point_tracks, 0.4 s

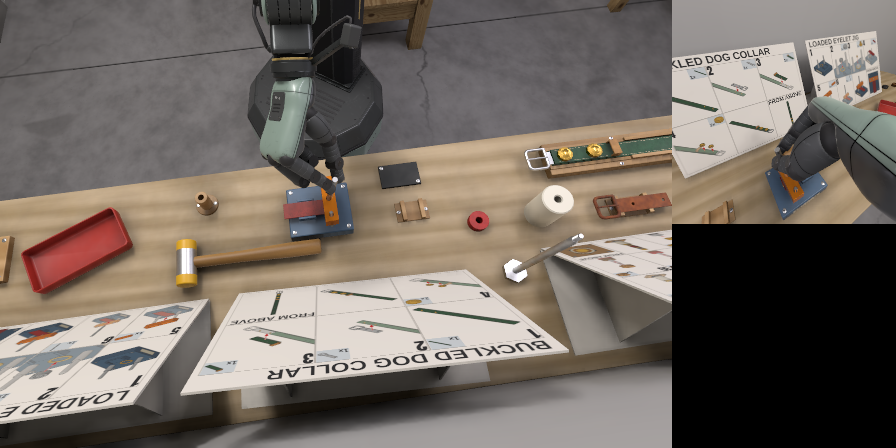R -12 -66 616, 49 60 63, -60 76 -25, 0, tips 20 39 149, 22 62 150, 8 54 76, -14 51 67. Base. Camera 708, -1 -34 -94
0: (284.4, 124.6, 0.541)
1: (331.5, 177.1, 0.619)
2: (323.9, 186.3, 0.614)
3: (0.020, 0.039, 0.149)
4: (0.022, 0.062, 0.150)
5: (0.008, 0.054, 0.076)
6: (-0.014, 0.051, 0.067)
base: (0.000, 0.000, 0.000)

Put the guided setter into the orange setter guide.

0: (275.7, 123.5, 0.554)
1: (327.2, 175.6, 0.623)
2: (319.5, 184.9, 0.618)
3: (0.023, 0.056, 0.144)
4: (0.023, 0.055, 0.147)
5: (0.008, 0.053, 0.076)
